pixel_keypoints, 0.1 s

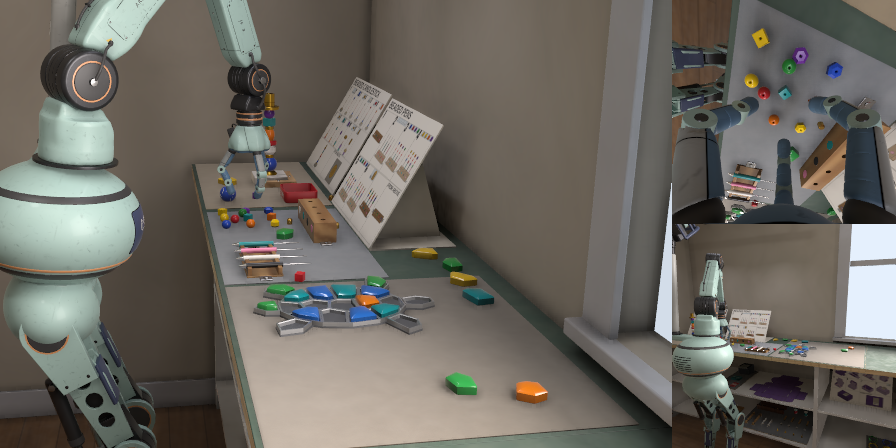R -199 -81 2125, -2 97 25, 100 1 4, 65, tips 0 -41 146, 35 20 146, -35 20 146. Base. Camera 1362, 2 -97 -26

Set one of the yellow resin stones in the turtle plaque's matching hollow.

R410363527394438525426439528t500500500i500501500m500500500
